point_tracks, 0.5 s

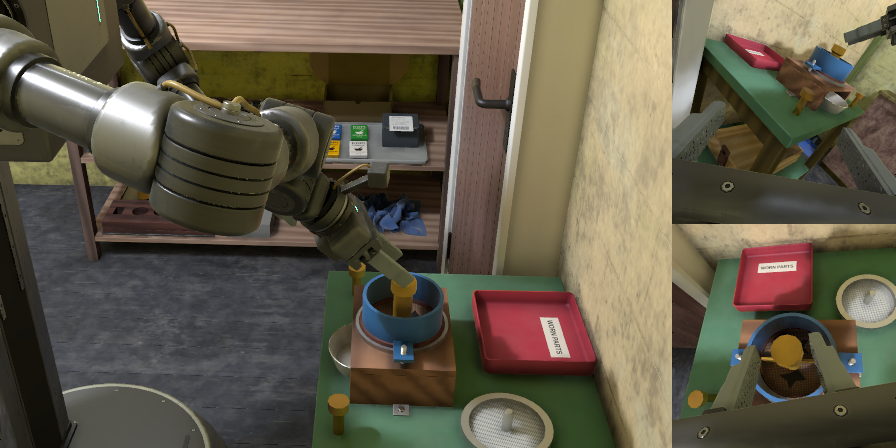R 82 55 1101, 68 54 49, 19 51 -84, 49. L -31 -19 1426, 63 48 -60, -74 15 -66, 110. Camera 793, 0 -85 -52
0: (334.8, 215.2, 1.042)
1: (389.6, 250.2, 1.129)
2: (402.6, 278.7, 1.072)
10: (276.1, 180.8, 1.499)
11: (287.9, 217.3, 1.384)
12: (344.3, 206.9, 1.469)

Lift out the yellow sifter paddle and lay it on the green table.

0: (343.0, 236.9, 1.061)
1: (396.3, 269.5, 1.149)
2: (409.5, 298.4, 1.091)
10: (276.2, 180.9, 1.499)
11: (287.9, 217.4, 1.384)
12: (344.4, 207.0, 1.469)
